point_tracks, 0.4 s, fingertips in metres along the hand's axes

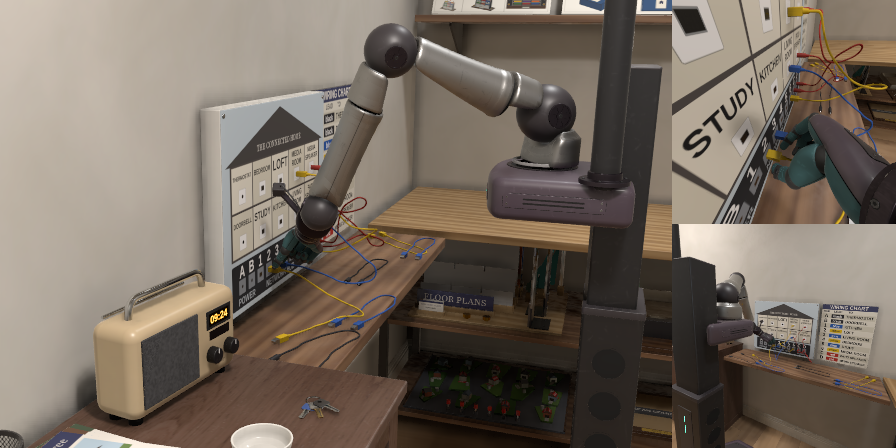R -125 84 1744, -59 70 41, 35 -23 91, 13, tips 15 27 124, 15 67 126, 7 43 74, -10 40 66, -21 39 60. Base. Camera 624, 1 -97 -24
0: (309.9, 223.0, 1.696)
1: (276.5, 262.2, 1.730)
2: (282.6, 258.2, 1.759)
3 thumb: (0.015, 0.027, 0.124)
4 index: (0.015, 0.067, 0.126)
5 middle: (0.007, 0.043, 0.074)
6 ring: (-0.010, 0.040, 0.066)
7 little: (-0.021, 0.039, 0.060)
base: (0.000, 0.000, 0.000)

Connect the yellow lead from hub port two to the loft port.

0: (321.7, 222.4, 1.688)
1: (286.7, 264.3, 1.700)
2: (288.8, 259.8, 1.733)
3 thumb: (0.015, 0.026, 0.124)
